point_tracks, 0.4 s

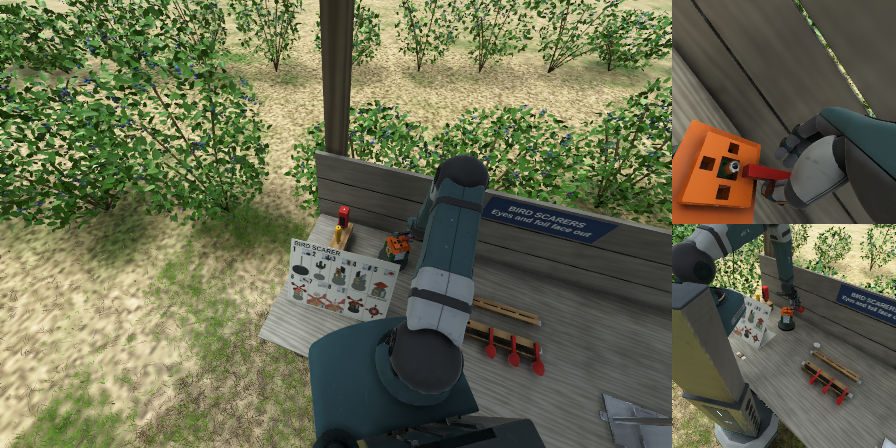R 328 53 1071, 11 61 78, 19 -79 59, 28, tips 15 25 125, 21 69 126, 4 68 125. Base. Camera 1051, 0 -60 -80
0: (413.3, 217.8, 0.977)
1: (409.5, 239.5, 1.057)
2: (409.6, 230.5, 1.085)
3: (0.015, 0.025, 0.125)
4: (0.021, 0.069, 0.126)
5: (0.004, 0.068, 0.125)
base: (0.000, 0.000, 0.000)

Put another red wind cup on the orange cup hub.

0: (404.9, 217.2, 0.986)
1: (408.4, 237.2, 1.064)
2: (405.6, 228.3, 1.093)
3: (0.015, 0.024, 0.125)
4: (0.021, 0.068, 0.126)
5: (0.004, 0.069, 0.125)
